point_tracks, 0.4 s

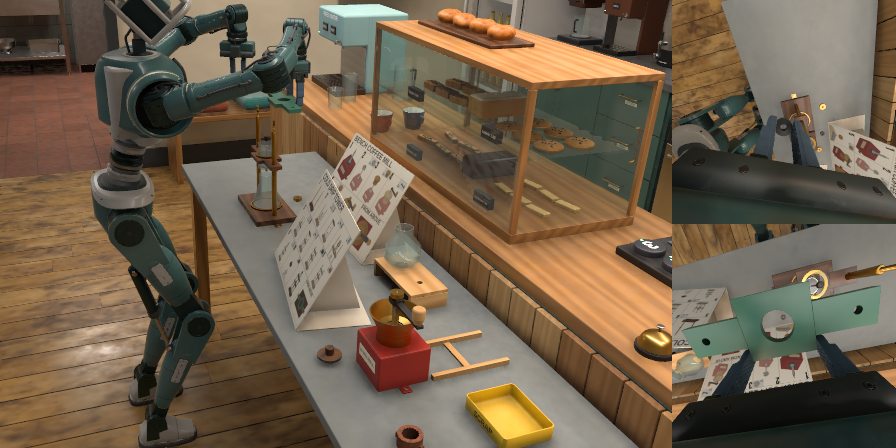R -127 -385 2219, -3 91 41, -37 -39 84, 83. L -328 -492 2437, -2 91 42, 100 6 -7, 21. Base. Camera 982, 3 -91 -42
0: (294.1, 58.1, 2.170)
1: (299.2, 101.6, 2.176)
2: (288.4, 93.4, 2.263)
10: (236.4, 40.8, 2.386)
11: (243.6, 77.2, 2.435)
12: (231.5, 76.6, 2.438)
base: (0.000, 0.000, 0.000)

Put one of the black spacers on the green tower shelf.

0: (276.5, 57.4, 2.240)
1: (280.8, 99.1, 2.250)
2: (272.1, 92.1, 2.328)
10: (236.4, 40.9, 2.386)
11: (242.6, 77.2, 2.435)
12: (232.7, 76.7, 2.438)
